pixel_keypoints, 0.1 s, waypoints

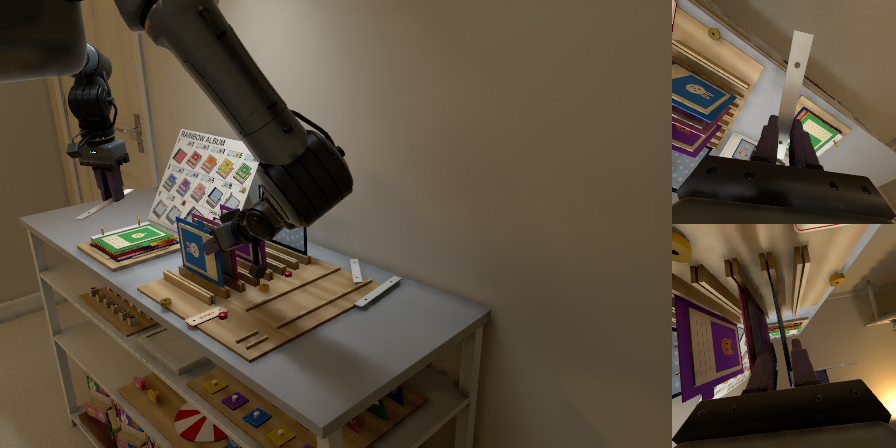R -258 46 1152, -64 28 71, -66 27 -70, 23. L -501 -66 1215, 5 90 43, -94 -11 33, 19. Base. Camera 555, -1 -94 -34

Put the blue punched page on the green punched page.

R408507499383528493374532507 L265378500272454499284456501 B500500500
